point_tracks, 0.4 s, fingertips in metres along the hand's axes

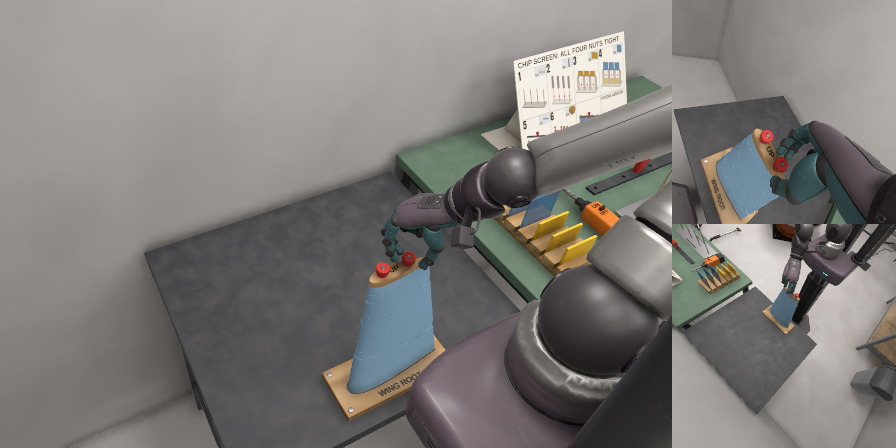R 120 53 905, -3 71 71, -88 -36 32, 31, tips 15 24 124, 24 70 126, 6 69 125, -10 40 66, -21 39 60. Base. Camera 1041, 4 -71 -71
0: (419.3, 201.7, 0.820)
1: (423.8, 262.0, 0.897)
2: (395.0, 250.3, 0.913)
3 thumb: (0.015, 0.024, 0.124)
4 index: (0.024, 0.070, 0.126)
5 middle: (0.006, 0.069, 0.125)
6 ring: (-0.010, 0.040, 0.066)
7 little: (-0.021, 0.039, 0.060)
base: (0.000, 0.000, 0.000)

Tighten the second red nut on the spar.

0: (419.6, 200.1, 0.821)
1: (423.4, 260.2, 0.899)
2: (394.3, 248.7, 0.914)
5 middle: (0.006, 0.070, 0.126)
